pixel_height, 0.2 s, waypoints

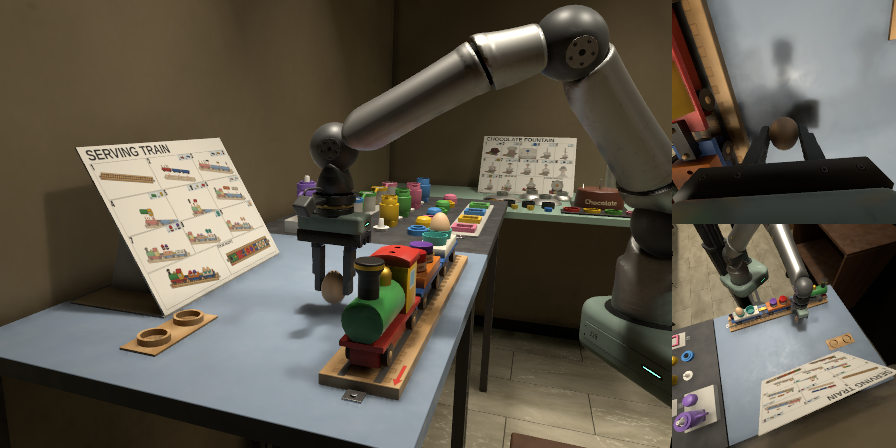R -1 272 817, 0 100 0, -91 0 42, 40. Camera 318, 0 20 98, 100 -1 0

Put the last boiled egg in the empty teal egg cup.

R343258086500500500496
